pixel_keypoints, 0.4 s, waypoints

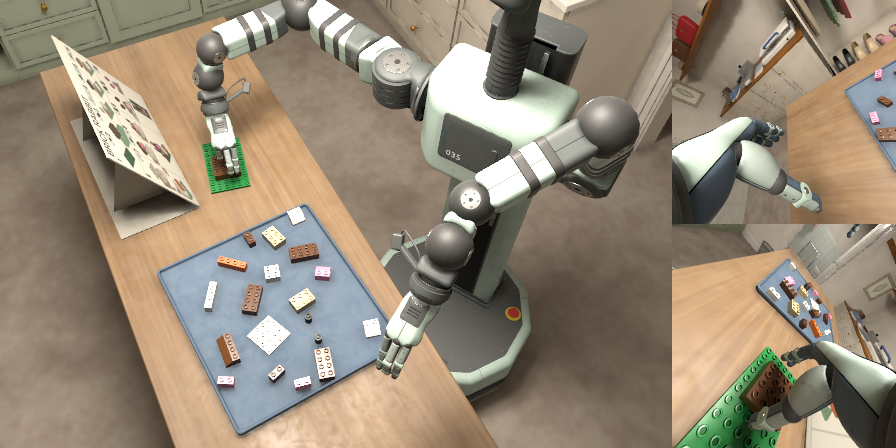R -255 -163 1622, -1 57 82, 26 79 -55, 78, tips 13 -5 104, 20 84 106, 5 85 105, -8 35 51. L 103 194 1096, 0 57 82, 56 -68 48, 81, tips 13 10 103, 18 -89 104, 3 -89 105, -11 -90 102. Base. Camera 1280, 0 -58 -82

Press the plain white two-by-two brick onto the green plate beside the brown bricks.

R388346498390374500398422497t500500500i500504499m500499500r500499505 L568624500
